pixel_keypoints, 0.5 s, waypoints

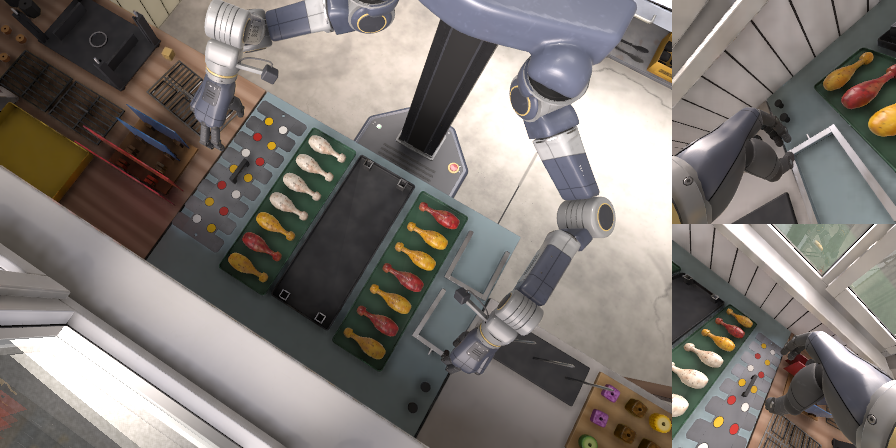R -237 -211 929, 1 21 98, -52 83 -18, 72, tips 15 3 124, 23 90 126, 6 90 125, -10 40 66, -22 39 59. L 284 299 1009, 1 21 98, 56 -81 17, 15, tips 16 -35 121, 23 -65 124, 6 -66 123, -10 -41 65, -21 -39 58. Base. Camera 1135, 0 -22 -98

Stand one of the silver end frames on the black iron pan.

R377317500405331501380384499t500500500i500500499m500500500r500500499l500500500 L624706542616683539604712535t499514503i500493502m500494503r500500501l500500502 B500500500
